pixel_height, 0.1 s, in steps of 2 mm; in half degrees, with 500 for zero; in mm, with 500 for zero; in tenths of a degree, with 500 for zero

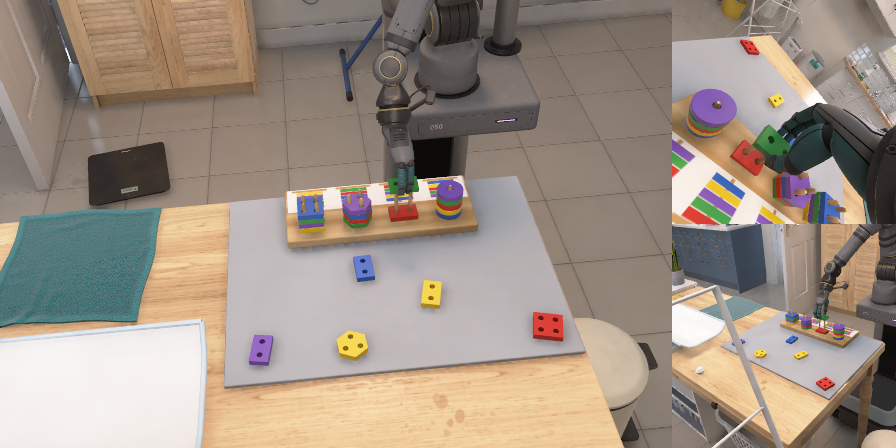R 83 942 1056, 0 100 0, 7 0 -100, 29, tips 12 19 104, 18 60 105, 3 61 105. Base. Camera 1813, -4 70 71, 100 5 0

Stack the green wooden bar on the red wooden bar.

R403183432500498502485t501514497i500492498m500496499 B500500500
